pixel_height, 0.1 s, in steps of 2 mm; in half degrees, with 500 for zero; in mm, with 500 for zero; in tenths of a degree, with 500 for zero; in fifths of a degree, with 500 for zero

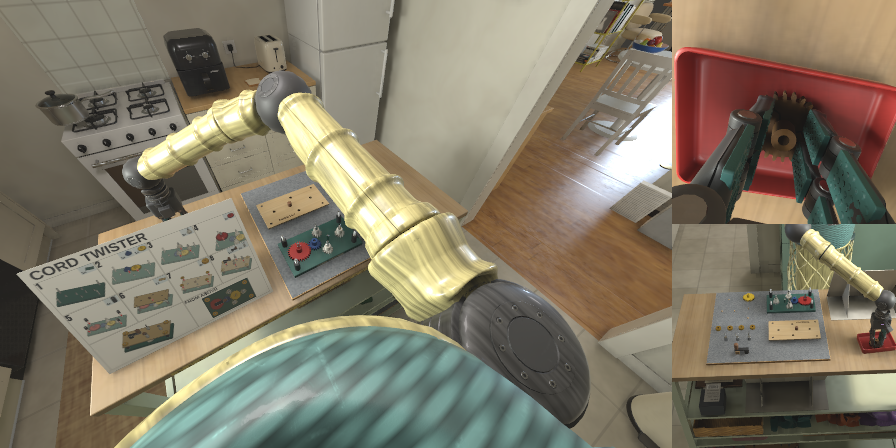R -537 658 547, 0 100 0, 86 0 50, 28. Base. Head -36 50. Camera 1594, 0 76 65, 100 0 0

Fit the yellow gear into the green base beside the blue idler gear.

R178221479500500500500 B500500500
